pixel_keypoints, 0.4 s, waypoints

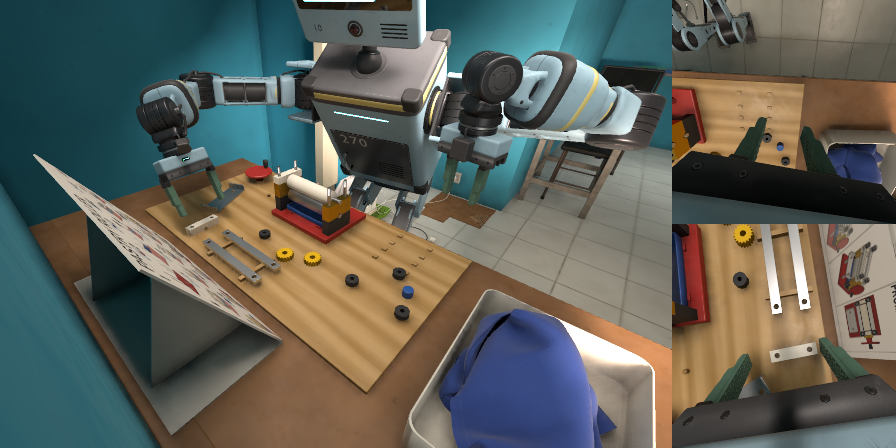R -326 -52 772, 31 90 31, -60 44 -66, 94. L 244 -62 622, -1 83 55, 62 44 -65, 48. Base. Camera 470, 2 -83 -55

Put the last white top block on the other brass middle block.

R339404506382462504340489504 L638361500 B500500500
